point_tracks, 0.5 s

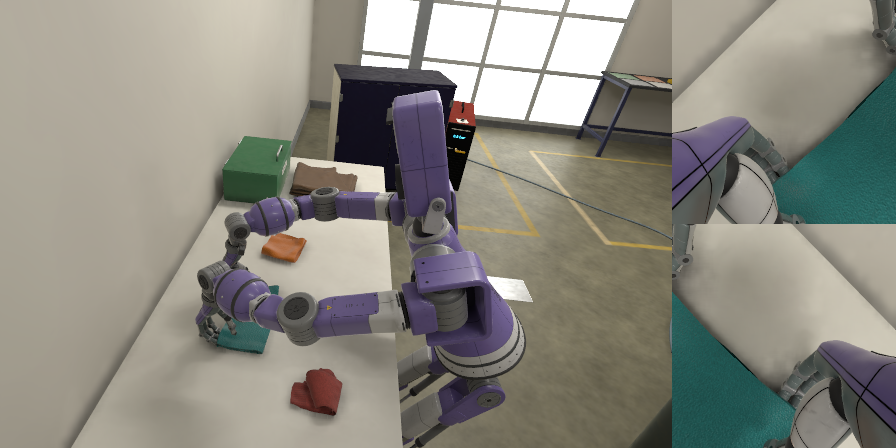R -311 201 1405, 43 72 54, -90 42 14, 37, tips 15 21 124, 21 73 125, 4 73 125, -12 73 122. L -321 315 1227, 42 82 39, 88 -26 -40, 36, tips 15 -21 124, 21 -73 126, 4 -73 125, -13 -73 122. Base. Camera 991, 9 -83 -54
0: (220.8, 258.9, 1.340)
1: (248.9, 279.9, 1.401)
2: (234.2, 286.7, 1.409)
3: (0.015, 0.021, 0.124)
4: (0.021, 0.073, 0.125)
5: (0.004, 0.073, 0.125)
6: (-0.012, 0.073, 0.122)
10: (202.2, 300.6, 1.180)
11: (232.2, 329.9, 1.216)
12: (217.1, 332.9, 1.239)
13: (0.015, -0.021, 0.124)
14: (0.021, -0.073, 0.126)
15: (0.004, -0.073, 0.125)
16: (-0.013, -0.073, 0.122)
base: (0.000, 0.000, 0.000)

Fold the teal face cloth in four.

0: (220.3, 255.0, 1.335)
1: (243.2, 279.4, 1.402)
2: (227.1, 284.1, 1.404)
3: (0.014, 0.021, 0.124)
5: (0.004, 0.072, 0.125)
6: (-0.012, 0.072, 0.122)
10: (200.6, 297.9, 1.169)
11: (225.3, 329.5, 1.215)
12: (208.6, 330.0, 1.233)
14: (0.020, -0.073, 0.126)
15: (0.004, -0.074, 0.125)
